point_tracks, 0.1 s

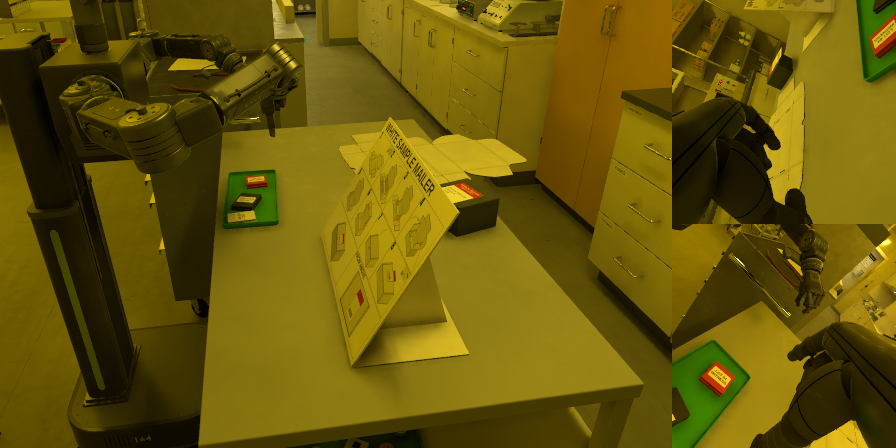R -151 -232 1240, -4 75 66, -27 -65 71, 61, tips 13 -11 103, 13 89 104, 5 37 62, -8 34 56, -18 33 50. L -225 -363 1620, 44 77 47, -60 -14 79, 25, tips 13 -14 91, 13 -65 91, 5 -37 62, -8 -34 55, -18 -32 50. Base. Camera 621, -2 -87 -49
0: (265.6, 70.6, 1.160)
1: (271.3, 129.5, 1.211)
2: (264.7, 111.2, 1.268)
3: (0.013, -0.011, 0.103)
4: (0.013, 0.089, 0.104)
5: (0.005, 0.037, 0.062)
6: (-0.008, 0.034, 0.056)
7: (-0.018, 0.033, 0.050)
10: (237.4, 63.2, 1.564)
11: (254.9, 100.2, 1.638)
12: (262.3, 99.8, 1.603)
13: (0.013, -0.014, 0.091)
14: (0.013, -0.065, 0.091)
15: (0.005, -0.037, 0.062)
16: (-0.008, -0.034, 0.055)
17: (-0.018, -0.032, 0.050)
base: (0.000, 0.000, 0.000)

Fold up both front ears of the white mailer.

0: (273.0, 74.3, 1.168)
1: (279.3, 132.3, 1.220)
2: (273.9, 114.7, 1.276)
3: (0.013, -0.007, 0.104)
4: (0.013, 0.086, 0.105)
6: (-0.008, 0.034, 0.055)
10: (243.6, 64.6, 1.566)
11: (260.9, 101.5, 1.640)
12: (268.4, 101.0, 1.605)
13: (0.013, -0.013, 0.091)
14: (0.013, -0.066, 0.091)
15: (0.005, -0.037, 0.063)
16: (-0.009, -0.034, 0.056)
